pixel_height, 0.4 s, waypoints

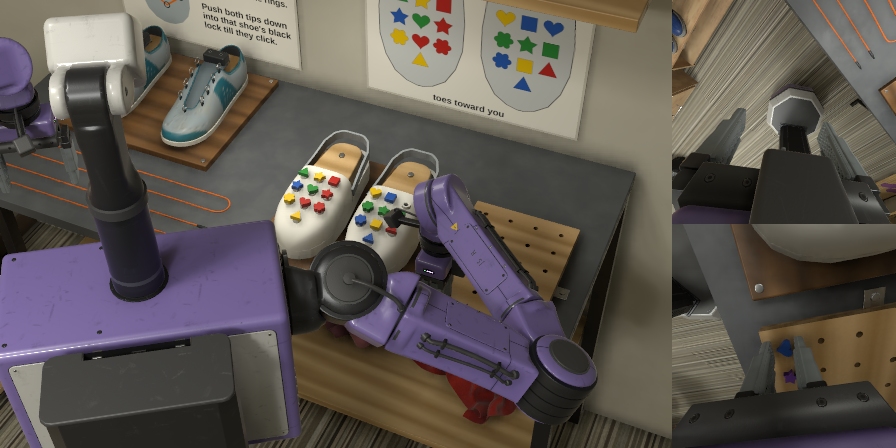R 116 1246 1097, 0 100 0, 44 0 90, 27. L -498 1016 1160, 0 100 0, 99 0 15, 94. Base. Camera 1263, -3 70 71, 100 4 0

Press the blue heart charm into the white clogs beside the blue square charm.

R438289032500500500473 L039177246 B500500500
